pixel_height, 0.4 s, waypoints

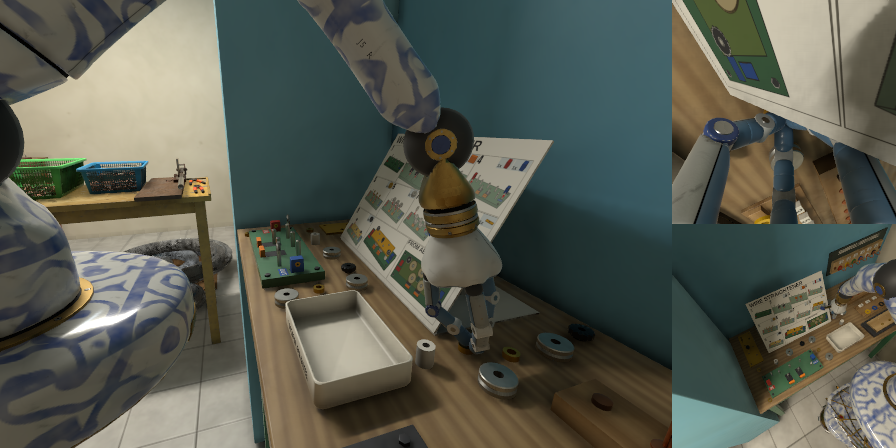R 178 258 352, 26 96 -5, 83 -25 -51, 3, tips 0 -7 145, 9 5 146, -9 5 147. Base. Camera 280, 0 29 96, 100 -1 0

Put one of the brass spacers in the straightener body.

R463348020500500500503t500494504i500500500m500501500 B500500500
